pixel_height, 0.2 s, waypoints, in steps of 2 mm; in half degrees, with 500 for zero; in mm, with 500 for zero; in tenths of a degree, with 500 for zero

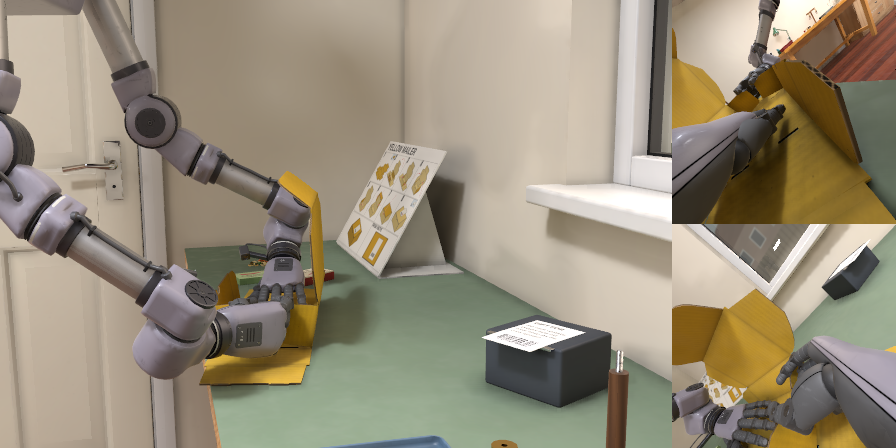R -111 309 1156, 1 6 100, 100 5 -2, 13, tips 17 27 123, 22 66 125, 5 44 71, -11 41 62, -27 38 57. L -118 416 1370, 1 97 -23, 2 23 97, 30, tips 56 -104 74, 30 -143 97, 5 -155 100, -20 -145 98, -44 -122 86. Base. Camera 1180, 0 16 99, 100 1 0

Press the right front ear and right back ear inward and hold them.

R264308432499500501487t500518496i499485496m500500499r500500500l500500500 L272336375511498502484t500500500i498512511m500529524r501504505l500500500 B500500500
